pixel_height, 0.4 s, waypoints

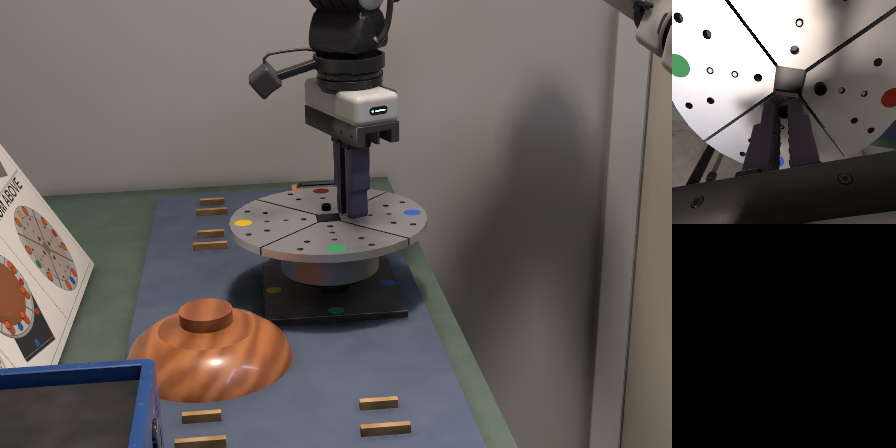R 7 337 969, 0 100 -1, -46 1 89, 9. Camera 446, -1 35 94, 100 3 0

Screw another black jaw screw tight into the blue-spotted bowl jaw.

R351200111501611499491
